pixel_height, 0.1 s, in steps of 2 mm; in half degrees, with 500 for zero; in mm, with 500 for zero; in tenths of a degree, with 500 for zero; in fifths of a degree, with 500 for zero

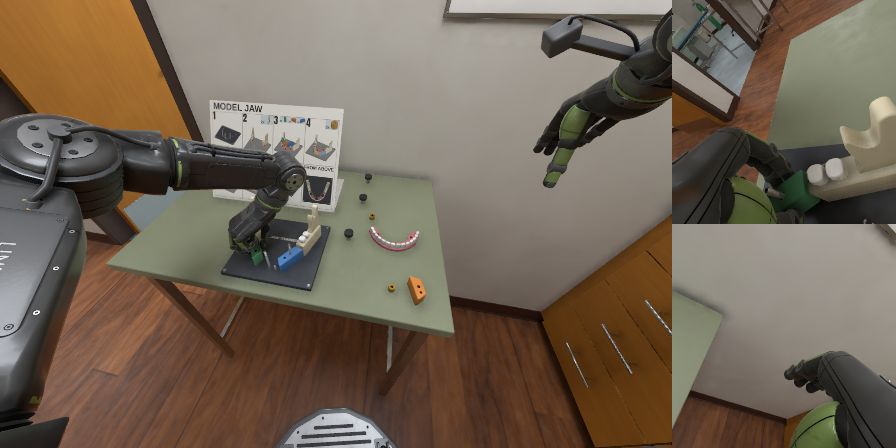R 352 199 353, 0 100 1, 46 -1 89, 96, tips 15 -12 123, 21 106 124, 4 106 125, -13 107 122, -28 104 102. L -204 449 381, 0 100 -4, 93 1 36, 18, tips 15 -29 124, 24 -63 125, 7 -62 126, -10 -43 56, -22 -42 51. Base. Head -3 44. Camera 1355, 0 70 72, 100 0 0

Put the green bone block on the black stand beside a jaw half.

R546161578500500500500 L254247451500500500485t503475491i498512496m498513494r500501500l501501501 B500500500
